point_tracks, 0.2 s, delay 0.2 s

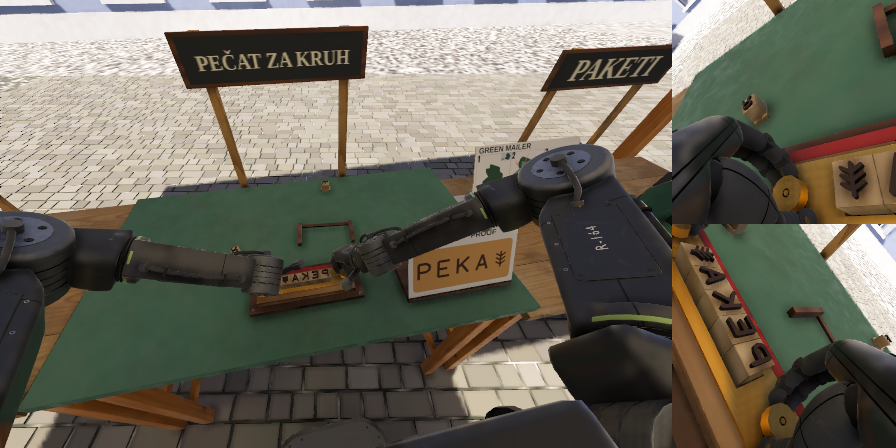R 21 132 655, 2 70 72, -59 -57 57, 24, tips 10 22 104, 21 57 105, 6 59 105, -8 33 53, -18 33 48. L -182 159 630, 2 70 72, 65 54 -54, 27, tips 17 -20 104, 20 -59 105, 5 -61 105, -8 -33 53, -18 -33 48. Base. Camera 612, 0 -69 -73
0: (342.8, 243.8, 0.569)
1: (348.0, 277.8, 0.643)
2: (338.0, 266.8, 0.668)
3: (0.010, 0.022, 0.104)
4: (0.021, 0.057, 0.105)
5: (0.006, 0.059, 0.105)
6: (-0.008, 0.033, 0.053)
7: (-0.018, 0.033, 0.048)
10: (252.2, 256.6, 0.544)
11: (269.1, 290.5, 0.617)
12: (260.3, 278.4, 0.643)
13: (0.017, -0.020, 0.104)
14: (0.020, -0.059, 0.105)
15: (0.005, -0.061, 0.105)
16: (-0.008, -0.033, 0.053)
17: (-0.018, -0.033, 0.048)
base: (0.000, 0.000, 0.000)

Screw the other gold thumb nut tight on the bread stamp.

0: (344.3, 243.5, 0.569)
1: (347.6, 273.6, 0.651)
2: (338.6, 269.3, 0.660)
3: (0.013, 0.031, 0.102)
4: (0.019, 0.052, 0.104)
5: (0.005, 0.054, 0.104)
6: (-0.009, 0.034, 0.054)
7: (-0.018, 0.033, 0.049)
10: (251.7, 256.5, 0.542)
11: (269.1, 286.4, 0.624)
12: (257.9, 281.1, 0.635)
13: (0.013, -0.031, 0.102)
14: (0.019, -0.054, 0.104)
15: (0.005, -0.056, 0.103)
16: (-0.008, -0.034, 0.053)
